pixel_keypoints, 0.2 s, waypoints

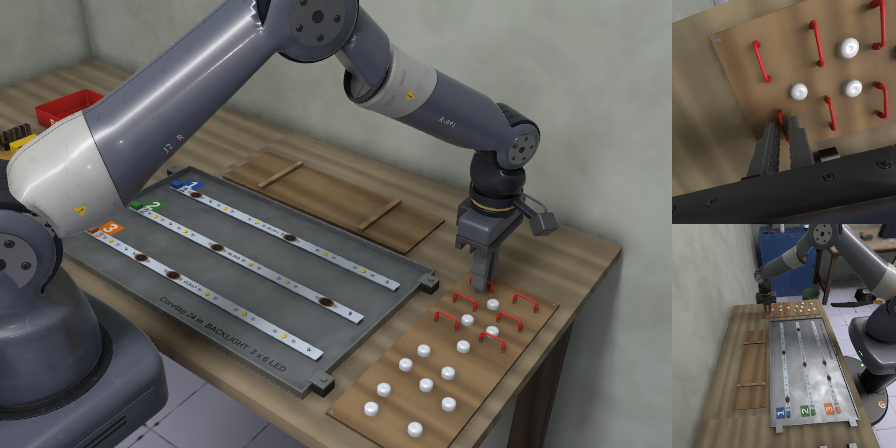R 211 76 1017, 0 83 56, -61 44 -66, 13. Base. Camera 640, 1 -84 -55

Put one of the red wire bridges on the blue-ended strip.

R655465496648566492641577501 B500500500
